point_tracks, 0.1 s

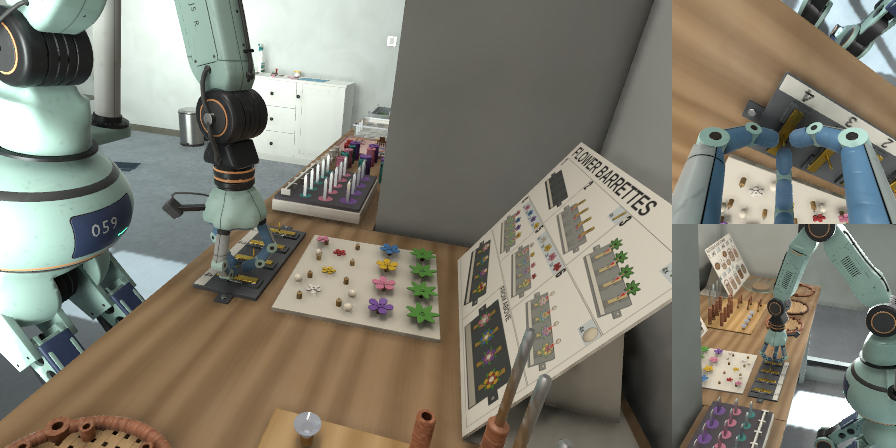R -163 77 669, -7 91 40, 23 -38 90, 14, tips 0 -15 132, 13 8 133, -13 8 133. Base. Camera 383, 8 -91 -41
0: (234.2, 201.8, 0.621)
1: (231.4, 274.9, 0.654)
2: (240.7, 265.0, 0.685)
3: (0.000, -0.015, 0.132)
4: (0.013, 0.008, 0.133)
5: (-0.013, 0.008, 0.133)
base: (0.000, 0.000, 0.000)

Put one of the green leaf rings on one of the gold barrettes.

0: (240.7, 187.2, 0.615)
1: (237.2, 261.7, 0.649)
2: (246.8, 252.4, 0.679)
